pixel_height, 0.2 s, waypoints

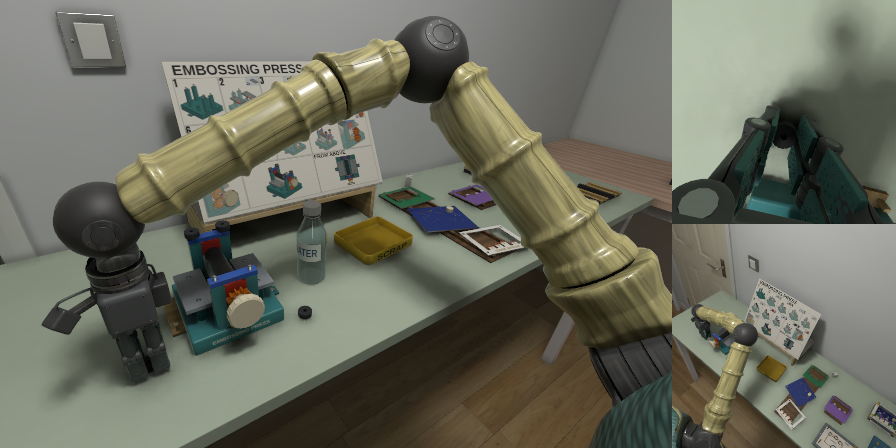R -260 432 345, 0 100 0, -54 0 84, 21. Base. Camera 458, 2 49 87, 100 -5 0

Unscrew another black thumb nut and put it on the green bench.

R146355025500500500511 B500500500
